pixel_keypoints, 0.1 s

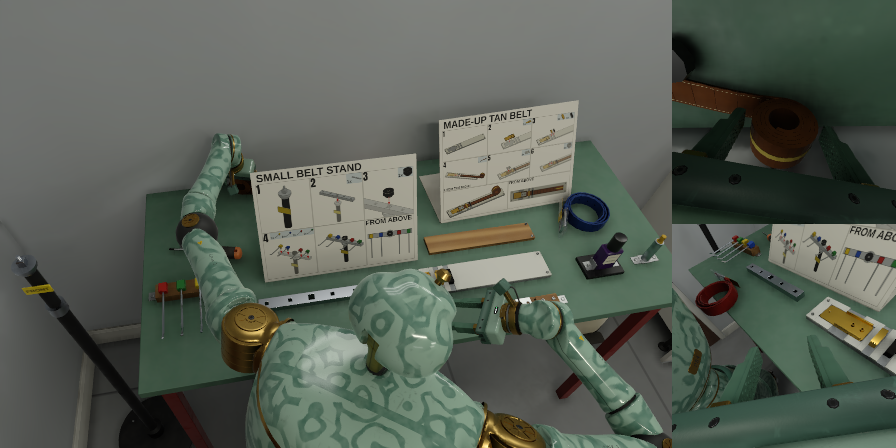R 265 205 1180, -79 5 61, 40 -72 58, 52. L -285 -123 1551, 1 35 94, -99 -11 5, 84. Base. Camera 1188, 3 -62 -79

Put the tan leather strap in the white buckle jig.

R667638500 L397415506388438506421444506 B500500500
